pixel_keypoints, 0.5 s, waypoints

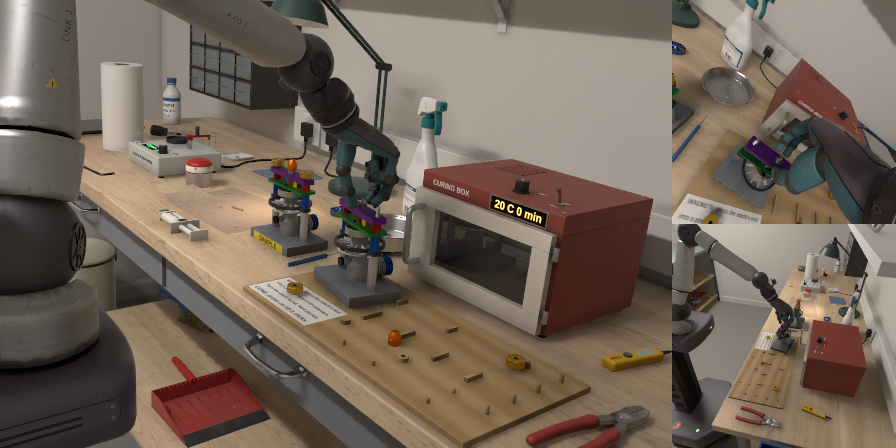R 41 -39 1085, -4 94 32, 86 -13 49, 22, tips 15 28 124, 24 65 125, 7 65 125, -10 40 60, -21 40 54. Base. Camera 456, 7 -95 -31

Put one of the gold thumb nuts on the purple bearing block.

R528316490508438486538431495t500493500i500507500m500508500r500500506l501500505
